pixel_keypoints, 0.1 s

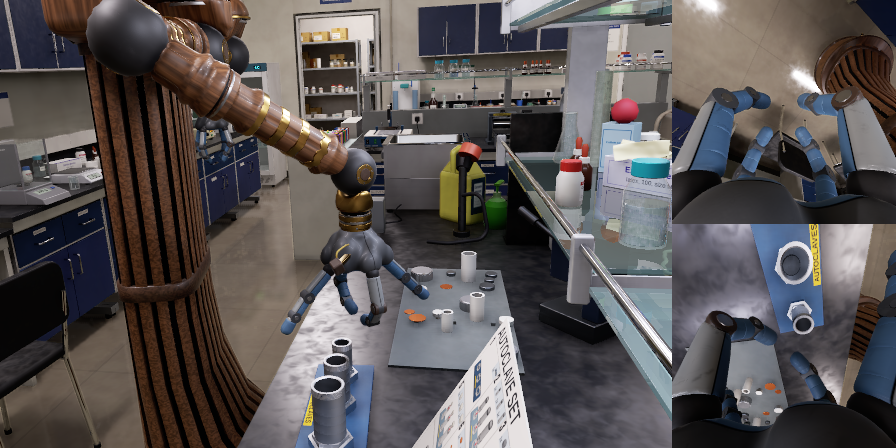R 44 179 1056, 5 96 27, -43 -23 87, 34, tips 0 -26 163, 145 0 158, 0 27 163, -146 0 158. L -469 -260 2161, 4 96 28, 92 7 -38, 60, tips 0 40 179, 39 0 178, 0 -39 178, -39 0 178. Base. Camera 606, -4 -96 -27

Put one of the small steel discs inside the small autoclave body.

R532539544540633540527616544t500500500i500500500m500500500r500500500 L376353500387399501372399499t500500500i500500500m500500500r500500500
